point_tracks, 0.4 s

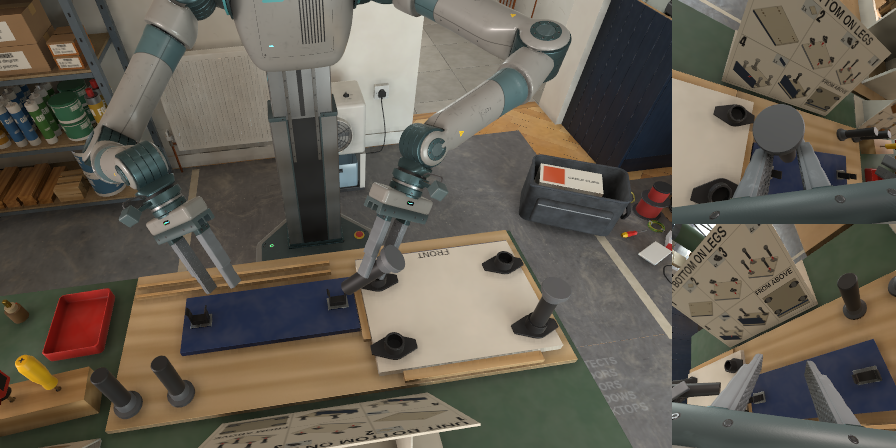R -223 114 835, 47 84 27, -77 24 59, 64. L 71 92 845, -35 92 20, -76 -15 -63, 30. Base. Camera 1749, -3 -69 -73
0: (184.8, 229.7, 0.803)
1: (233.4, 278.2, 0.810)
2: (206.7, 285.2, 0.860)
10: (394.5, 213.4, 0.821)
11: (362.1, 268.9, 0.829)
12: (380.5, 271.0, 0.861)
base: (0.000, 0.000, 0.000)

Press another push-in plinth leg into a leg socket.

0: (167.8, 249.7, 0.790)
1: (209.4, 305.2, 0.805)
2: (172.6, 310.7, 0.832)
10: (395.8, 229.4, 0.806)
11: (379.3, 289.4, 0.827)
12: (388.6, 289.7, 0.834)
